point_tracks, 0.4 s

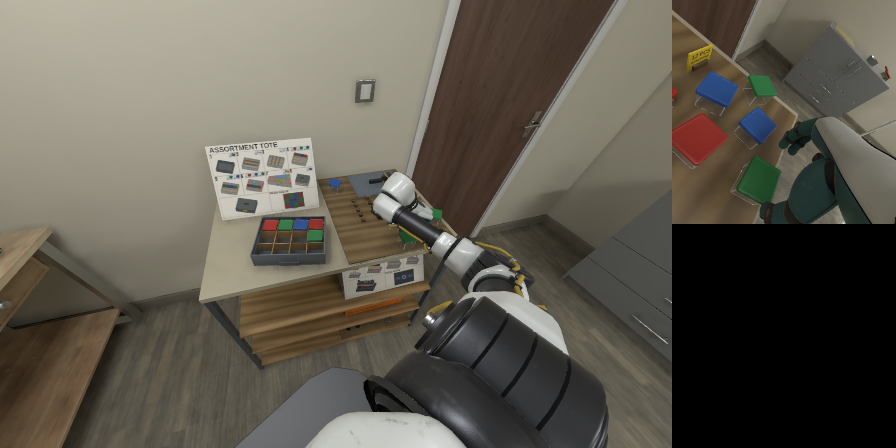R 270 9 795, 0 72 69, 96 -20 21, 67, tips 15 6 124, 24 88 125, 6 88 125, -10 40 66, -21 39 59. Base. Head -40 43. Camera 661, 1 -72 -69
0: (419.9, 198.6, 0.712)
1: (400.0, 228.1, 0.786)
2: (421.7, 223.1, 0.804)
3: (0.015, 0.006, 0.124)
4: (0.024, 0.088, 0.125)
5: (0.006, 0.088, 0.125)
6: (-0.010, 0.040, 0.066)
7: (-0.021, 0.039, 0.059)
base: (0.000, 0.000, 0.000)
head: (-0.690, 0.754)

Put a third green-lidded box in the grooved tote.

0: (416.1, 209.1, 0.743)
1: (397.2, 236.6, 0.816)
2: (417.9, 231.6, 0.835)
4: (0.024, 0.087, 0.125)
